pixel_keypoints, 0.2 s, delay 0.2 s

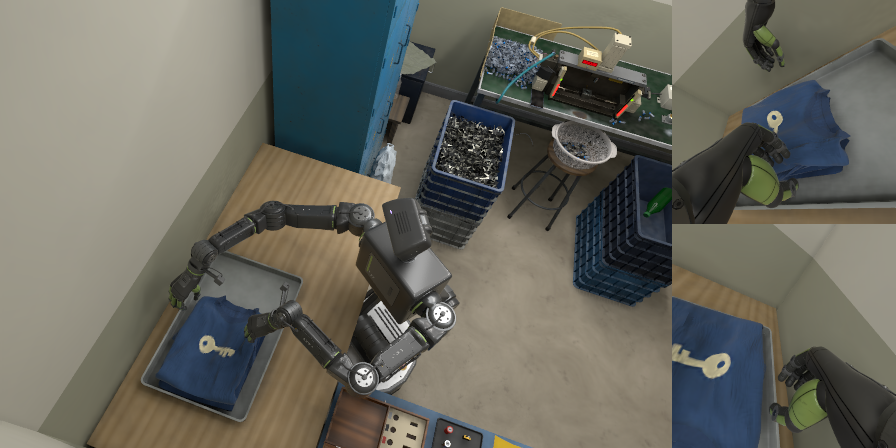R -505 269 1573, -9 58 81, -71 53 -46, 32, tips 15 23 124, 21 71 125, 4 70 125, -12 71 121, -28 73 109. L -257 366 1573, -4 53 84, 100 1 5, 30, tips 15 -24 124, 21 -69 125, 4 -70 126, -13 -70 121, -28 -72 109. Base. Camera 2490, 9 -53 -84

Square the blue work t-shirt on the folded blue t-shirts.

R348590500359609499348620502t500500500i500500500m500500500r500500500l500500500 L421643501432665498416659503t500500500i500500500m500500500r500500500l500500500 B500500500
